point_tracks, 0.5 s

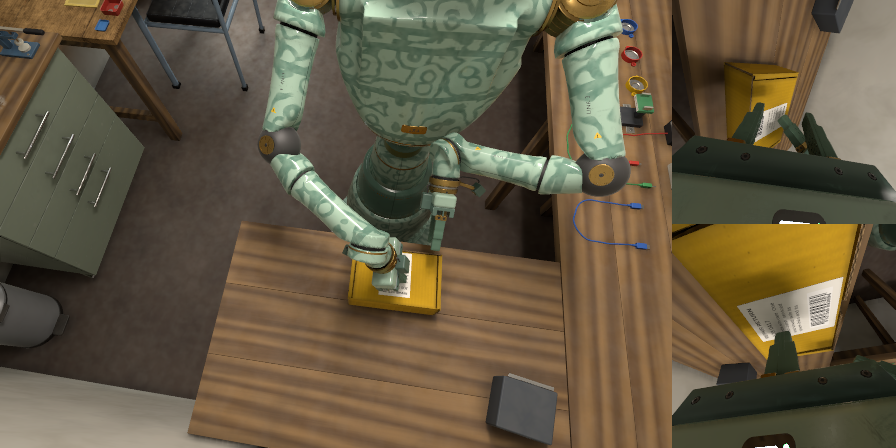R 158 130 955, 45 43 79, 16 -90 40, 0. L 233 42 941, -10 96 25, -12 24 -96, 54. Base. Camera 1893, -3 -37 -93
0: (382.9, 259.5, 0.860)
1: (399.9, 281.0, 0.951)
2: (400.7, 273.1, 0.959)
10: (441.8, 190.9, 0.911)
11: (435.1, 245.0, 0.905)
12: (431.3, 236.3, 0.977)
base: (0.000, 0.000, 0.000)

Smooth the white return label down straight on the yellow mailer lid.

0: (387.7, 261.1, 0.869)
1: (404.1, 282.4, 0.959)
2: (404.9, 274.5, 0.967)
10: (490.1, 199.8, 0.861)
11: (486.6, 260.7, 0.832)
12: (473.7, 244.3, 0.948)
